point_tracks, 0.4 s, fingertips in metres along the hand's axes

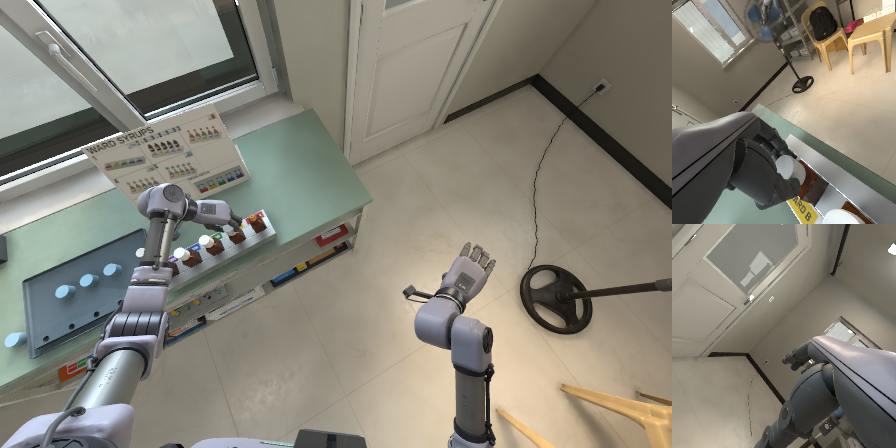R 325 111 677, 42 0 91, 49 -84 -23, 96, tips 15 -12 123, 26 105 124, 5 106 125, -16 106 122, -40 102 103. L -351 14 837, 0 36 93, -99 15 -5, 26, tips 17 -26 124, 22 -67 125, 5 -67 125, -11 -40 63, -27 -38 57. Base. Camera 916, 0 -36 -93
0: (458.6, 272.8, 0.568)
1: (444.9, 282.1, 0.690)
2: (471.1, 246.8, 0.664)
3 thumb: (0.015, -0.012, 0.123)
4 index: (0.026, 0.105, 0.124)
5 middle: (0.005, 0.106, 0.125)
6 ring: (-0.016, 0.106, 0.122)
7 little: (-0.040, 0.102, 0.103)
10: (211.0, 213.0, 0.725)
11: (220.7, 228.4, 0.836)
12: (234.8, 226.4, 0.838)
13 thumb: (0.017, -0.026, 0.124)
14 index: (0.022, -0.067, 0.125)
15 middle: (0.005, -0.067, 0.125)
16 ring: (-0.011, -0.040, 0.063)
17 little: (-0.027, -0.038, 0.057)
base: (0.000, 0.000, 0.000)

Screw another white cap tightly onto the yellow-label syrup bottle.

0: (458.8, 272.8, 0.568)
1: (445.0, 282.1, 0.690)
2: (471.1, 246.8, 0.664)
10: (210.8, 213.2, 0.725)
11: (223.1, 226.9, 0.838)
12: (232.2, 227.7, 0.837)
13 thumb: (0.015, -0.047, 0.118)
14 index: (0.021, -0.056, 0.122)
15 middle: (0.005, -0.056, 0.121)
16 ring: (-0.011, -0.040, 0.058)
17 little: (-0.027, -0.038, 0.054)
